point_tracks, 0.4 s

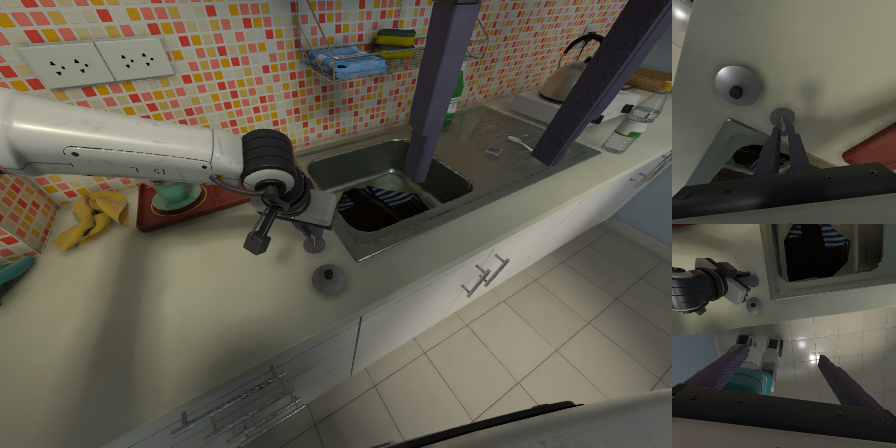R 140 -63 225, 0 70 72, 98 -14 14, 128. L -49 17 523, 12 34 93, -96 -20 19, 14. Base. Head -12 46. Camera 432, 0 -70 -72
0: (579.2, -31.7, 0.139)
1: (411.3, 164.2, 0.214)
2: (553.3, 147.7, 0.235)
10: (298.0, 209.3, 0.410)
11: (305.1, 229.2, 0.526)
12: (319.9, 232.5, 0.519)
base: (0.000, 0.000, 0.000)
head: (-0.202, 0.800)

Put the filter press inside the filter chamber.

10: (297.6, 208.6, 0.409)
11: (305.5, 228.9, 0.524)
12: (318.9, 231.9, 0.518)
head: (-0.203, 0.798)
